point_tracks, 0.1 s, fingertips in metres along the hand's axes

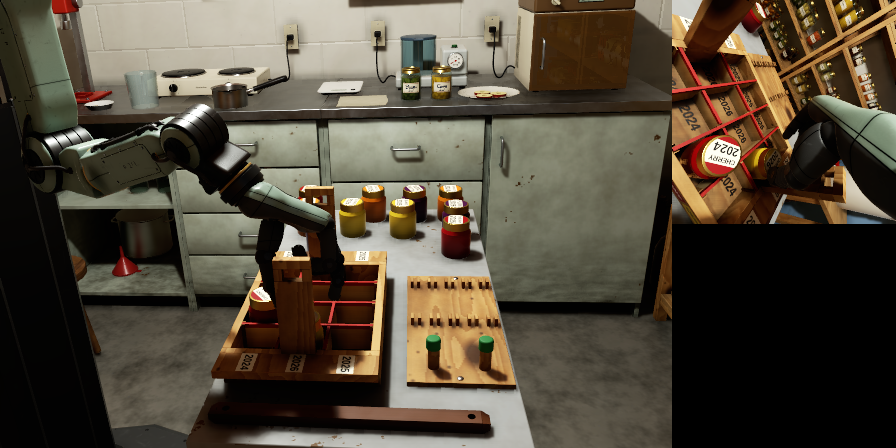R -40 96 872, 13 99 3, 97 -14 20, 36, tips 19 18 148, 19 94 150, 8 52 89, -13 48 79. Base. Camera 531, -5 -92 -38
0: (294.7, 206.8, 0.869)
1: (286.4, 295.2, 0.867)
2: (326.0, 288.8, 0.878)
3 thumb: (0.019, 0.018, 0.148)
4 index: (0.019, 0.094, 0.150)
5 middle: (0.008, 0.052, 0.089)
6 ring: (-0.013, 0.048, 0.079)
base: (0.000, 0.000, 0.000)

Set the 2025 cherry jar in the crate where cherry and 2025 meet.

0: (313.3, 185.8, 0.886)
1: (304.3, 272.2, 0.888)
2: (343.4, 266.1, 0.900)
3 thumb: (0.019, 0.017, 0.148)
4 index: (0.019, 0.095, 0.150)
